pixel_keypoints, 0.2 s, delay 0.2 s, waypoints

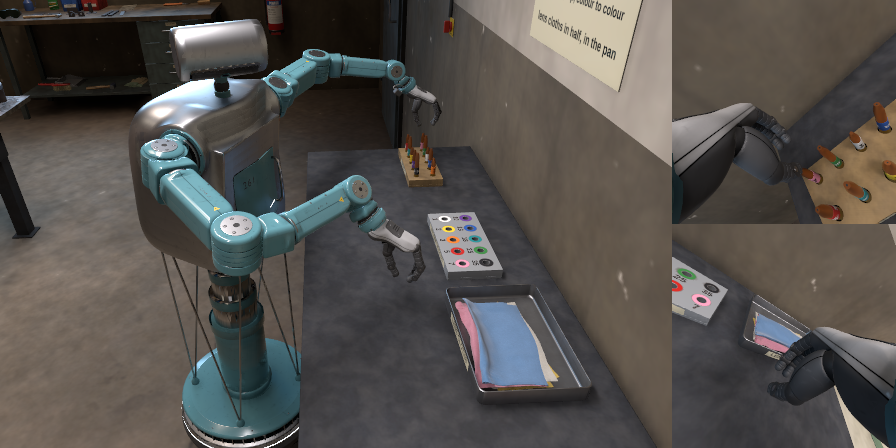R 152 110 1195, 9 86 50, 92 12 -38, 20, tips 15 29 124, 21 64 125, 4 64 125. L 326 -368 1916, 11 85 52, -99 10 4, 34, tips 15 -23 124, 21 -71 126, 4 -71 125. Base. Camera 846, -3 -85 -52

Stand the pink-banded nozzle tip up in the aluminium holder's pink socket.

R564503501556569501576573499t500500500m500500500 L587305510579353510597351510t500500500i500500500m500500500 B500499500
